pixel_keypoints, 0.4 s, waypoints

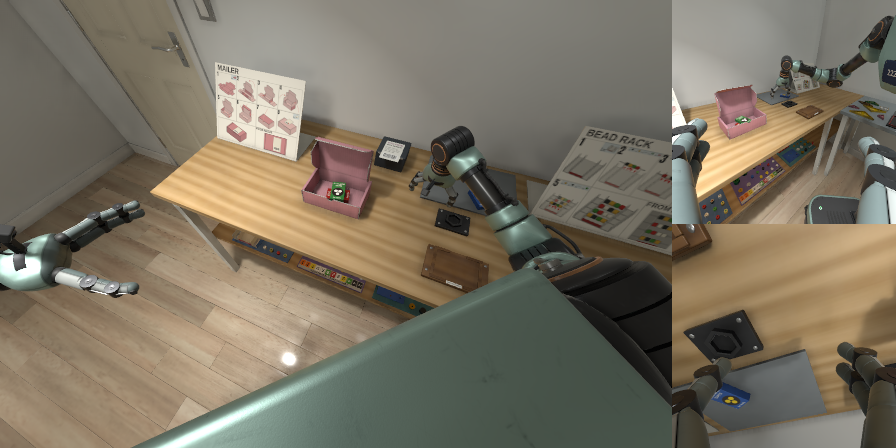R 311 -97 761, 17 36 92, -78 -52 35, 109, tips 0 -64 146, 12 62 147, -12 62 147. L -344 35 397, 89 -21 40, 41 75 -53, 126, tips 0 84 140, 12 -83 141, -12 -83 141. Base. Head -22 55. Camera 672, 0 -57 -82

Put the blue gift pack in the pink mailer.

R642408551647466517619425550t500501500i500500500m500500500 L200558500i500500500m500499500 B500500500 E501500
